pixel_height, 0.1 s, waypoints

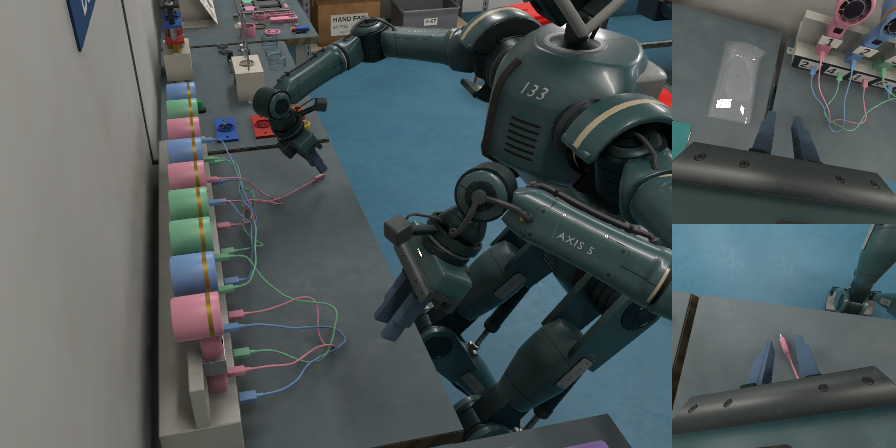R -49 744 1309, 43 86 29, 56 0 -83, 28. L 62 571 603, -50 86 -11, -21 0 98, 23. Base. Camera 791, 0 57 82, 100 1 0

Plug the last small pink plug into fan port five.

R316172023500501499500 L388321220500499499500 B500500500
